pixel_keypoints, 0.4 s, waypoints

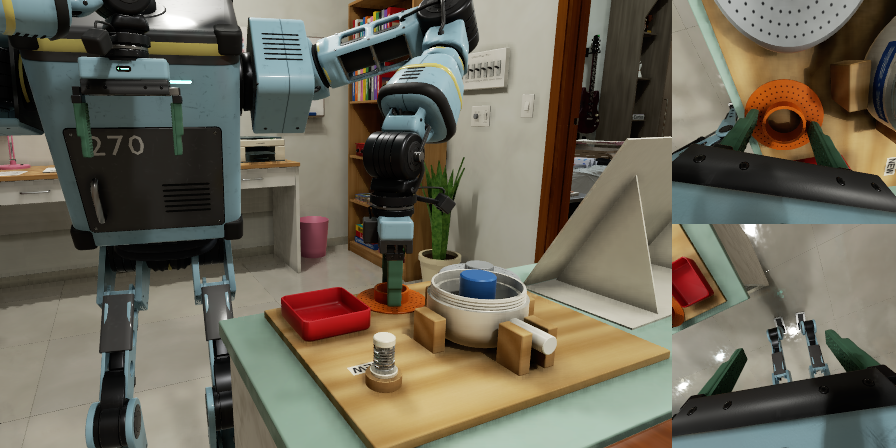R -291 -110 684, 0 97 22, -96 6 -26, 110. L 87 102 746, 1 98 22, -1 22 -98, 70. Base. Camera 297, 0 -97 -22

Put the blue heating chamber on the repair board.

R290255500 L564420460567551463560529458
